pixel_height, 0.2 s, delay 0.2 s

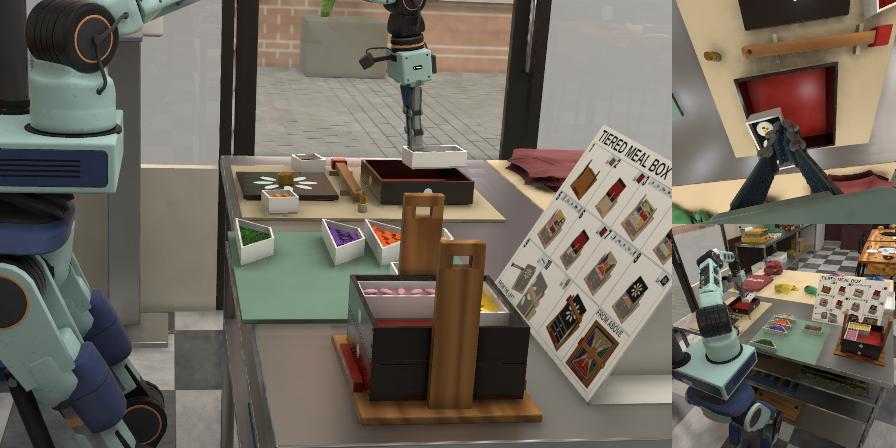R 179 454 2170, 15 99 4, -29 0 96, 2. Base. Camera 578, 1 28 96, 100 -5 0

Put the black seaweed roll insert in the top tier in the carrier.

R417141129500501500498 B500500500
